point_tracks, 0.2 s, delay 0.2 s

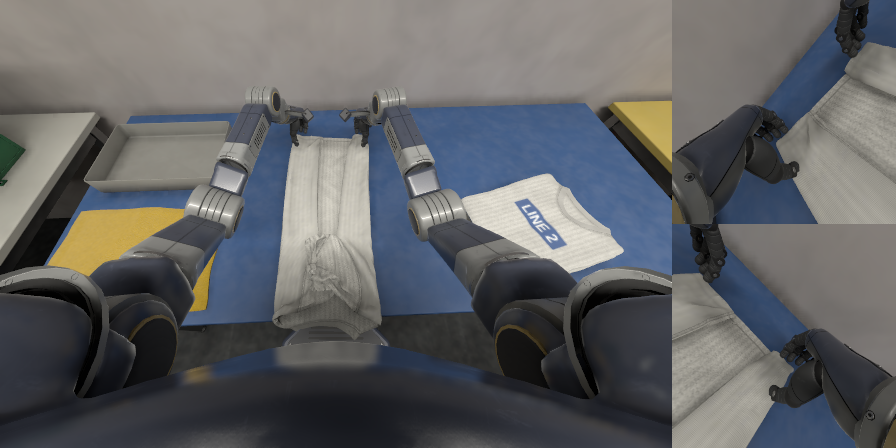R 87 -303 780, -1 43 90, -22 -88 42, 49, tips 15 16 124, 21 79 125, 4 80 126, -13 81 121, -27 82 109. L -125 -306 781, 2 43 90, -31 86 -40, 50, tips 15 -15 124, 21 -79 125, 4 -80 125, -13 -80 122, -27 -83 109. Base. Head 0 62. Camera 601, 0 -47 -88
0: (364.4, 104.6, 0.671)
1: (362.6, 143.2, 0.765)
2: (357.3, 128.9, 0.794)
3: (0.015, 0.016, 0.124)
4: (0.021, 0.079, 0.125)
5: (0.004, 0.080, 0.126)
6: (-0.013, 0.081, 0.121)
7: (-0.027, 0.082, 0.109)
10: (292.7, 103.9, 0.673)
11: (295.3, 142.4, 0.767)
12: (302.8, 128.3, 0.795)
13: (0.015, -0.015, 0.124)
14: (0.021, -0.079, 0.125)
15: (0.004, -0.080, 0.125)
16: (-0.013, -0.080, 0.122)
17: (-0.027, -0.083, 0.109)
base: (0.000, 0.000, 0.000)
head: (0.001, 1.082)

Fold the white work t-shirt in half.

0: (363.7, 109.0, 0.691)
1: (362.2, 146.5, 0.783)
2: (357.0, 132.5, 0.814)
3: (0.015, 0.015, 0.124)
5: (0.004, 0.079, 0.126)
6: (-0.013, 0.080, 0.121)
7: (-0.027, 0.083, 0.109)
10: (295.2, 108.3, 0.694)
11: (296.8, 145.6, 0.786)
12: (304.5, 132.0, 0.816)
13: (0.015, -0.014, 0.124)
14: (0.021, -0.080, 0.125)
16: (-0.013, -0.081, 0.122)
17: (-0.027, -0.082, 0.109)
head: (0.001, 1.080)
